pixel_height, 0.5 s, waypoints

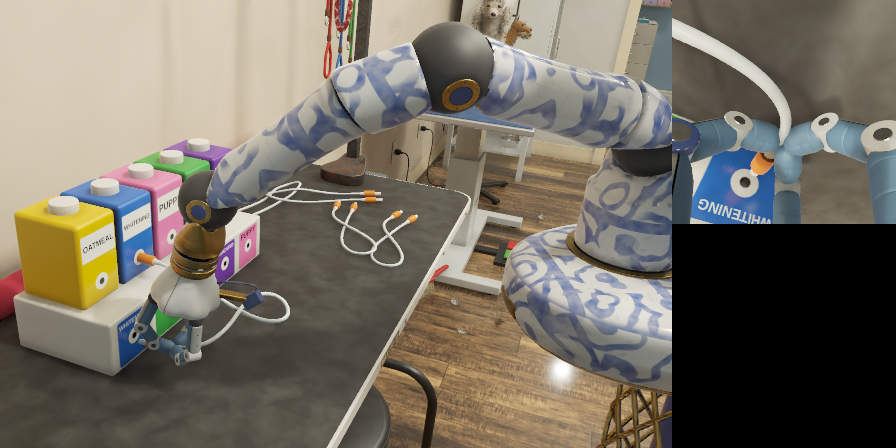R -195 545 760, -23 97 9, -40 -1 -92, 1, tips 0 -11 133, 7 5 132, -3 5 131. Base. Camera 582, 3 40 92, 100 -7 0

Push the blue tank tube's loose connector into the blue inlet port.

R170345043500500500499t500511492i485491489m510491489
